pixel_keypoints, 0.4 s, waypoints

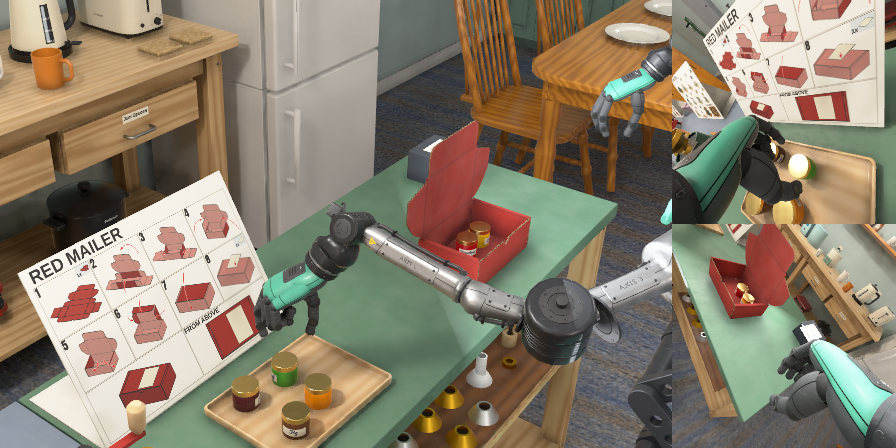R 605 -202 1927, -1 87 50, -100 -4 4, 31, tips 15 24 125, 21 70 125, 4 70 125, -12 70 121, -27 72 109. L -80 170 1452, -1 87 50, 100 -3 7, 39, tips 15 -9 124, 15 -85 125, 6 -43 74, -10 -40 66, -21 -40 59. Base. Camera 1805, 1 -86 -50

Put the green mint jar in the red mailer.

R787281500788360500767358500t500500500r500499500l500500500 L445571498465662499426665498t500500500i500500500m500500500r500500500l500500500 B500500500
